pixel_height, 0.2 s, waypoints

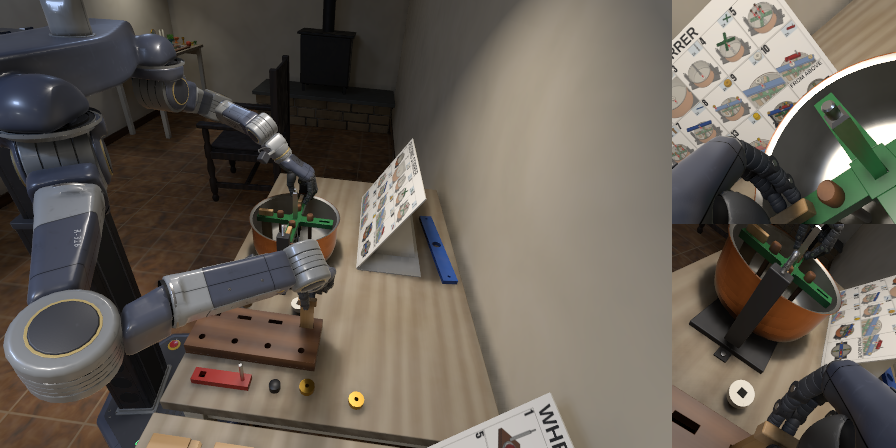R -26 577 524, -1 100 1, 13 0 99, 10, tips 15 35 125, 24 59 126, 7 61 125, -9 41 66, -21 39 59. L -72 556 922, 1 100 2, -100 0 8, 15, tips 15 -32 125, 24 -61 126, 7 -62 126, -10 -43 56, -22 -42 50. Base. Camera 696, 4 57 82, 100 -7 0

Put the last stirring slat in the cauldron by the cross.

R306299119500499500497t500502500i500497500m500497500r500500500l500500500 L300194150500499500510t500505500i500494500m500495500r501503505l500502505 B501500500
